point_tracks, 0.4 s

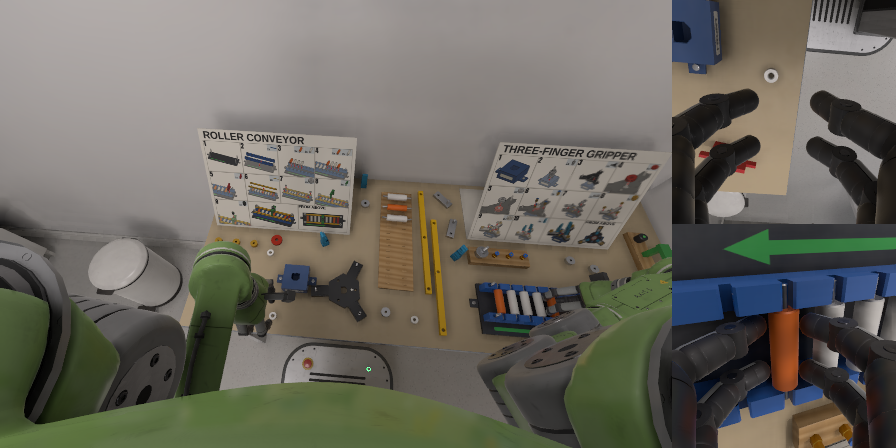R 575 215 762, -33 42 84, -94 -22 -26, 21, tips 19 -19 147, 18 19 147, -18 18 147, -18 -18 147. L -165 192 641, 0 47 88, -2 88 -47, 33, tips 18 25 146, 18 -25 147, -18 -25 147, -18 25 147. Base. Camera 817, 0 -47 -88
0: (605.1, 295.2, 0.660)
1: (559.9, 306.0, 0.767)
2: (548.1, 303.6, 0.756)
3: (0.019, -0.019, 0.147)
4: (0.018, 0.019, 0.147)
5: (-0.018, 0.018, 0.147)
6: (-0.018, -0.018, 0.147)
10: (245.7, 295.9, 0.536)
11: (258.7, 322.2, 0.629)
12: (262.1, 297.5, 0.654)
13: (0.018, 0.025, 0.146)
14: (0.018, -0.025, 0.147)
15: (-0.018, -0.025, 0.147)
16: (-0.018, 0.025, 0.147)
base: (0.000, 0.000, 0.000)

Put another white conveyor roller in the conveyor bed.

0: (606.1, 295.0, 0.658)
1: (561.3, 306.0, 0.765)
2: (548.2, 303.4, 0.753)
3: (0.019, -0.021, 0.147)
4: (0.018, 0.020, 0.147)
5: (-0.018, 0.021, 0.147)
6: (-0.018, -0.021, 0.146)
10: (245.5, 295.9, 0.536)
11: (258.6, 322.1, 0.629)
12: (262.0, 297.5, 0.654)
13: (0.018, 0.024, 0.146)
14: (0.018, -0.025, 0.146)
15: (-0.018, -0.025, 0.146)
16: (-0.018, 0.025, 0.146)
